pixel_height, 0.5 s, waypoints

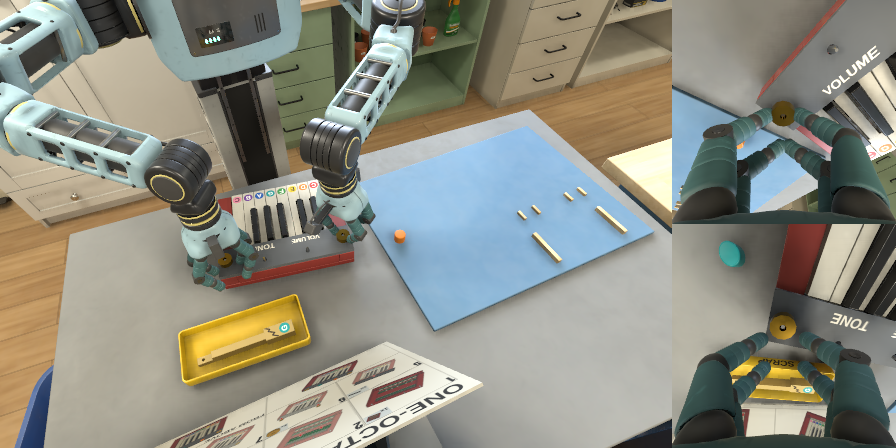R -212 563 344, 6 99 -10, 89 0 46, 31, tips 19 -24 131, 19 23 131, -19 23 131, -19 -23 131. L -4 563 435, 9 99 13, -82 0 57, 17, tips 19 16 130, 19 -18 131, -19 -4 127, -19 6 127. Base. Camera 630, -4 79 62, 100 5 0

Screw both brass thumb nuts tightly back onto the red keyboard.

R231261067499439500500t500500500i500500500m500500500r500500500 L347226067500526500485t499473486i503540475m500526481r500474481 B500500500
